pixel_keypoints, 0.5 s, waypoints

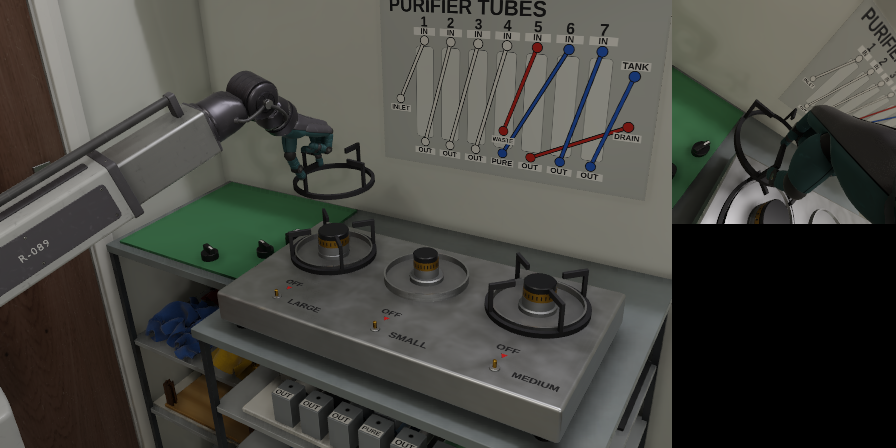R -48 -111 1320, 16 82 55, 63 -52 58, 17, tips 16 20 122, 15 72 123, 7 32 70, -8 29 64, -17 31 56. Base. Camera 706, -7 -90 -44

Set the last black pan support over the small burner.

R516354384525452389536446377t505541481i507457482m500500500r500500499l501500501 B500500500
